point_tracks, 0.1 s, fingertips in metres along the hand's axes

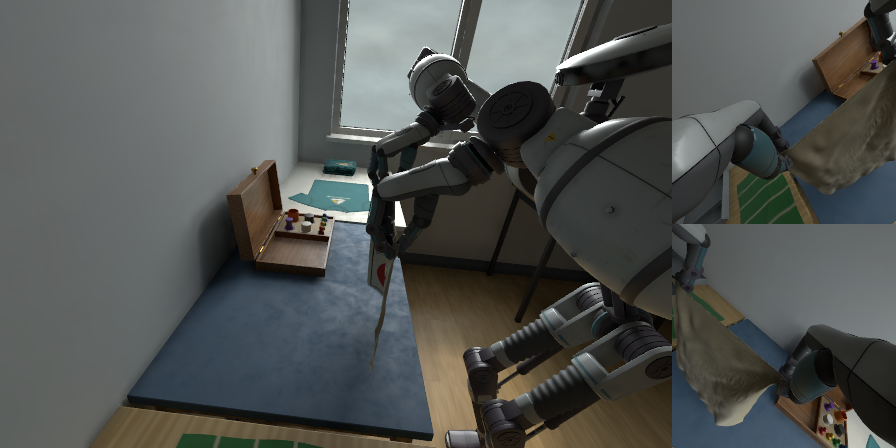R 124 -86 778, -15 89 43, -98 -8 -18, 0, tips 20 48 154, 29 61 154, 5 60 155. L 98 36 535, -13 88 46, 95 25 -19, 0, tips 22 -49 154, 31 -64 155, 6 -60 154. Base. Camera 1401, 7 -89 -44
0: (396.0, 140.3, 0.726)
1: (388.4, 189.0, 0.780)
2: (380.8, 188.2, 0.776)
3 thumb: (0.020, 0.048, 0.154)
4 index: (0.029, 0.061, 0.154)
5 middle: (0.005, 0.060, 0.155)
10: (409.3, 177.7, 0.480)
11: (398.1, 245.5, 0.533)
12: (386.5, 242.5, 0.536)
13 thumb: (0.022, -0.049, 0.154)
14 index: (0.031, -0.064, 0.155)
15 middle: (0.006, -0.060, 0.154)
base: (0.000, 0.000, 0.000)

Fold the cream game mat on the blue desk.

0: (395.9, 140.3, 0.726)
1: (388.4, 189.0, 0.780)
2: (380.7, 188.2, 0.776)
3 thumb: (0.023, 0.066, 0.147)
4 index: (0.029, 0.049, 0.150)
5 middle: (0.006, 0.055, 0.152)
10: (409.3, 177.7, 0.480)
11: (398.1, 245.5, 0.532)
12: (386.6, 242.5, 0.536)
13 thumb: (0.023, -0.068, 0.147)
14 index: (0.029, -0.050, 0.150)
15 middle: (0.006, -0.056, 0.152)
